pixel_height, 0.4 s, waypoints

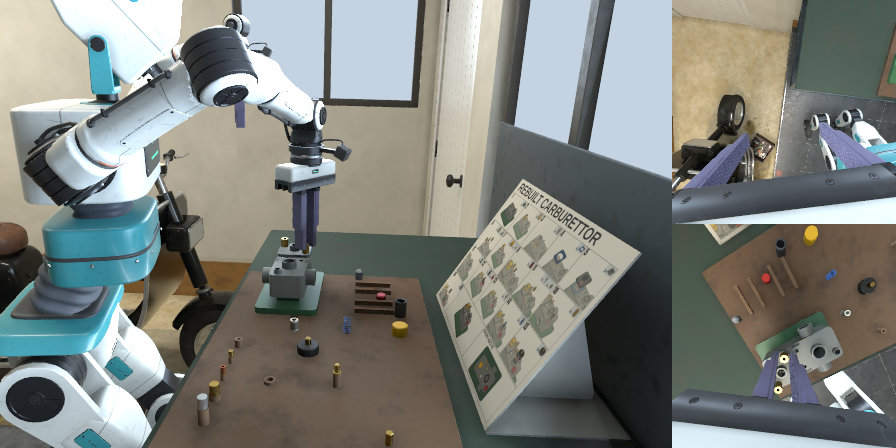R -55 334 955, 0 100 0, -65 0 -76, 20. L -279 137 1450, 0 100 0, 22 0 -98, 128. Base. Camera 455, 1 29 96, 100 -2 0

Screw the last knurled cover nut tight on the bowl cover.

R305241121500398500499 L239120318 B500500500
